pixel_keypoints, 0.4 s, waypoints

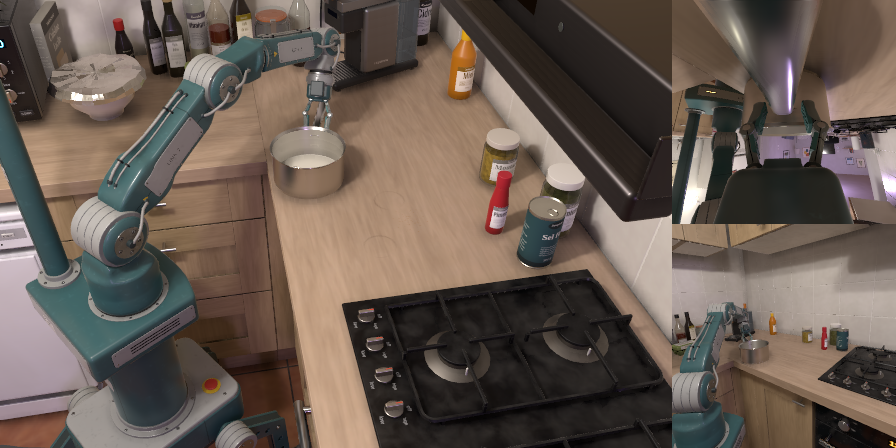R -48 -244 1577, -8 99 14, 99 10 -11, 40. Camera 1823, 0 -76 -65

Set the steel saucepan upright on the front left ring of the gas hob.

R484293511470365511490367511
